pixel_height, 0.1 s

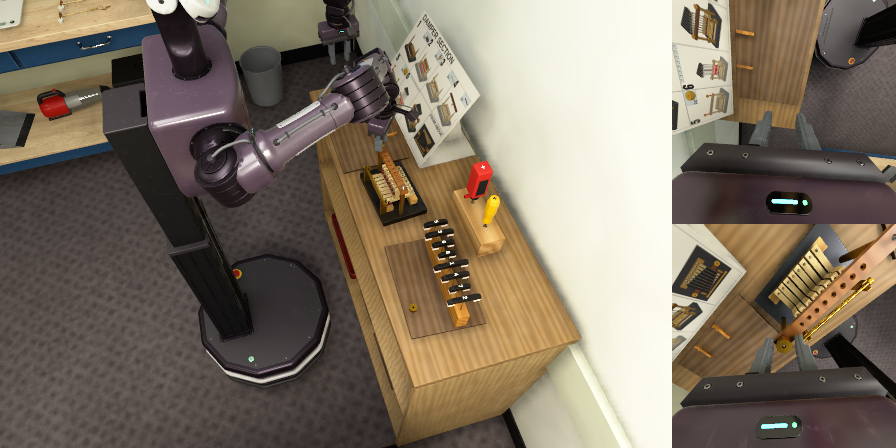R 85 1074 988, 0 100 0, -38 0 -92, 31. L -31 969 1240, 0 100 0, -95 0 -32, 33. Base. Camera 1229, -4 83 55, 100 4 0

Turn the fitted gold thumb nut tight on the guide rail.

R380142155500446500500 L339057260500500500500 B500500500
